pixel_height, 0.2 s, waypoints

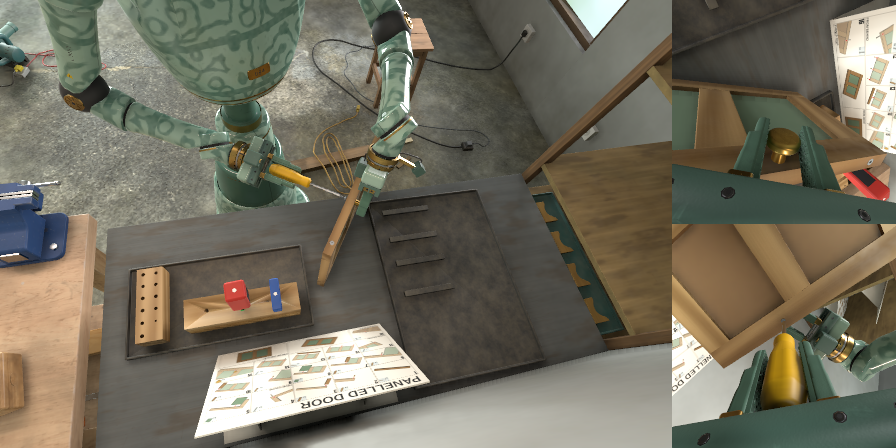R -24 727 464, 93 1 -36, 34 -36 87, 31. L 146 728 394, -15 91 -40, -34 -42 -84, 30. Base. Camera 961, 10 90 43, 99 -11 0

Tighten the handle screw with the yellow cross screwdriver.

R292176233446501522490 L363205233500500500471 B500500500
